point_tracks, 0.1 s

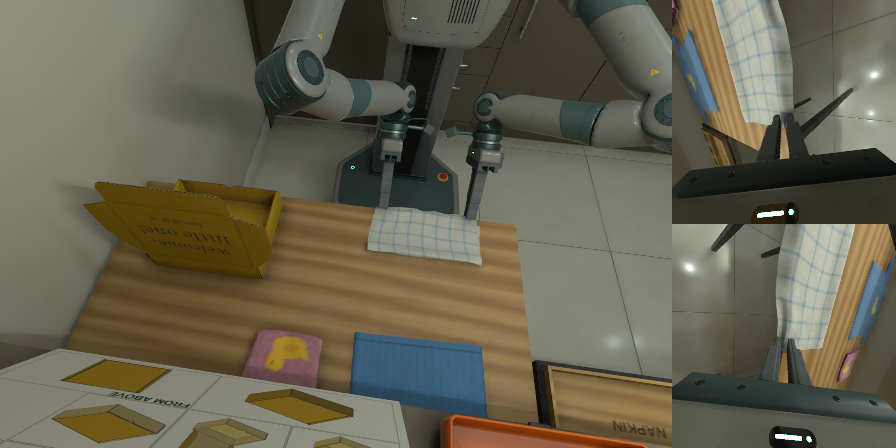R 122 -55 1001, -9 94 32, -11 31 -95, 12. L 342 -27 986, -10 94 32, 11 -31 94, 12. Base. Camera 835, 1 -52 -85
0: (388.7, 155.2, 0.963)
1: (382.3, 200.1, 1.016)
2: (382.4, 203.2, 0.986)
10: (479.6, 165.6, 0.948)
11: (468.0, 210.5, 1.001)
12: (470.8, 214.1, 0.971)
base: (0.000, 0.000, 0.000)

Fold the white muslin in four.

0: (388.7, 155.3, 0.963)
1: (382.2, 200.7, 1.010)
2: (382.3, 202.7, 0.991)
10: (479.5, 165.6, 0.948)
11: (468.5, 211.2, 0.996)
12: (470.2, 213.4, 0.977)
